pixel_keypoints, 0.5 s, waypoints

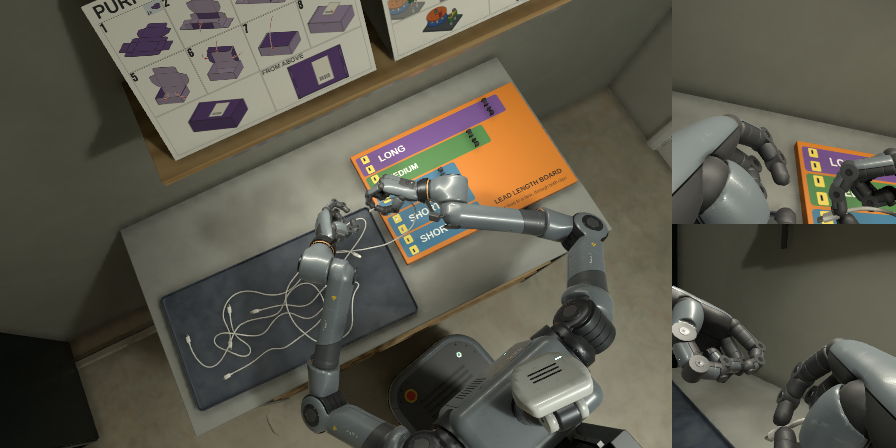R 95 -47 1424, -61 50 62, -74 -64 -21, 0, tips 17 33 108, 24 49 109, 6 44 64, -14 42 56. L 41 -20 1393, 74 -18 65, 57 68 -46, 9, tips 17 -29 108, 26 -64 109, 6 -44 75, -13 -40 67. Base. Camera 1508, -5 -29 -96

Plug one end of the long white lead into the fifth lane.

R575430501546470502540460501t503518491i499484487m500500500r500500500 L475507499514500498505487500t500500500i500500500m500500499r500500500 B500500538
